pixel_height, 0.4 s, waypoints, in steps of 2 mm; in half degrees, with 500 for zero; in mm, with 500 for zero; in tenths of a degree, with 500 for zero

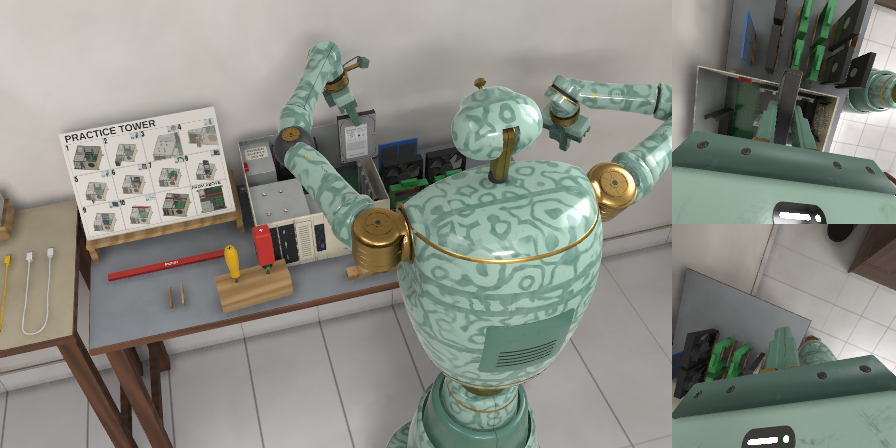R 517 1159 1416, 22 94 25, 75 1 -67, 0. L -13 1121 1520, 34 94 7, 22 0 -97, 20. Base. Camera 2238, -4 70 71, 100 6 0

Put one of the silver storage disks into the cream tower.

R564144540 L340122543500499500480 B500500500
